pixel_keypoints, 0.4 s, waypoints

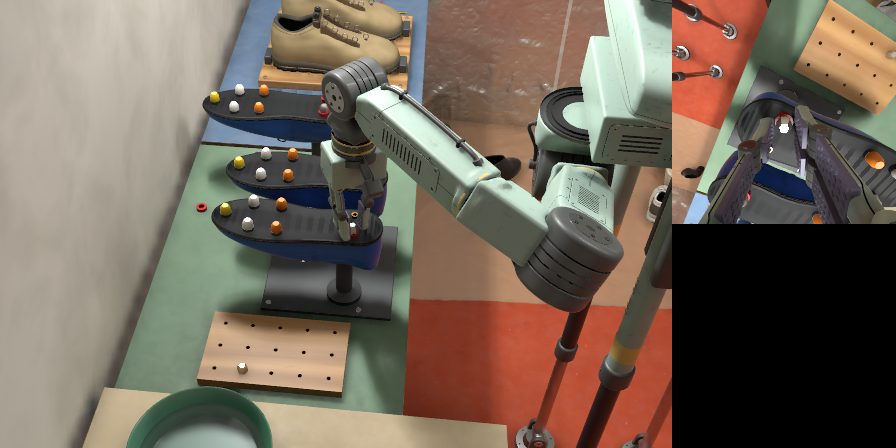R 25 -6 1304, 0 71 70, -94 25 -25, 22. Base. Camera 1869, 0 -71 -70

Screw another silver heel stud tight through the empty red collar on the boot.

R517405501519481507512508494 B500500500
